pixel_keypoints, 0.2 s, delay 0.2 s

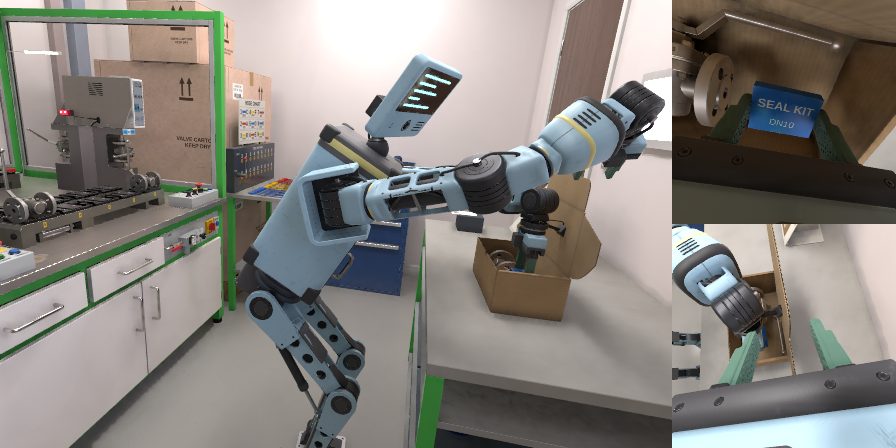R 601 -119 930, 17 51 84, 98 -2 -19, 58. L 521 139 1110, -9 96 26, -16 25 -96, 69. Base. Camera 485, 6 -96 -26

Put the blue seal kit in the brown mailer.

R775370500 L692541514684609518677592510 B500500500
